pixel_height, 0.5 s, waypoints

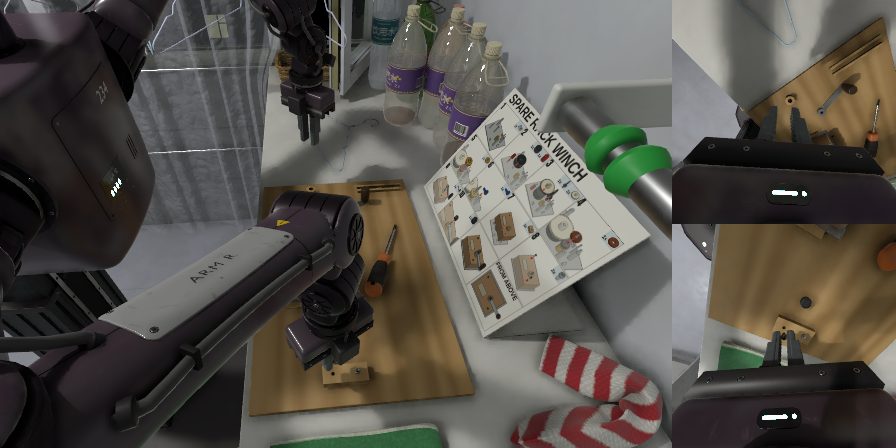R -6 545 242, 1 100 0, 83 0 56, 8. L -59 470 728, 0 100 0, 82 0 -58, 19. Base. Camera 626, 0 72 69, 100 0 0

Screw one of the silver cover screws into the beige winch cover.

R303298101500472500492 L309136155 B500500500
